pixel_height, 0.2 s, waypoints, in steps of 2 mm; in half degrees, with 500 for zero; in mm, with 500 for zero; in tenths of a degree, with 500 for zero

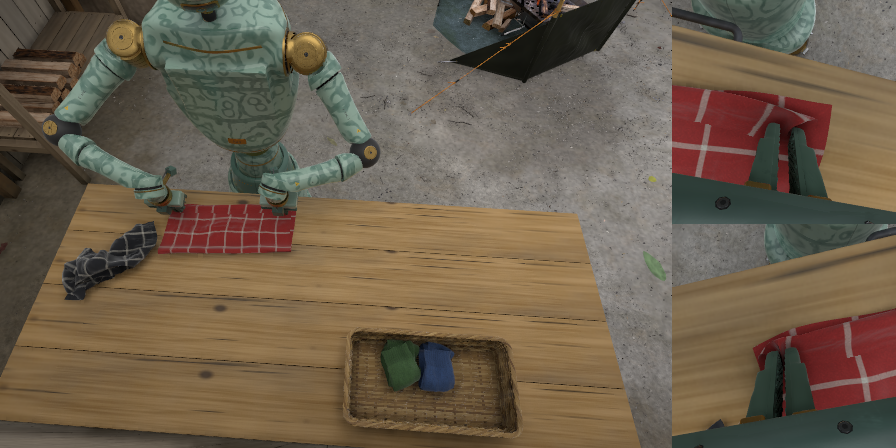R -516 1104 655, 1 97 24, 100 0 -5, 5. L -164 1102 646, 1 98 20, 100 1 -6, 10. Base. Camera 1900, 1 88 48, 100 -1 0

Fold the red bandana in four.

R178207398500500500502 L282210399500500500500 B500500500
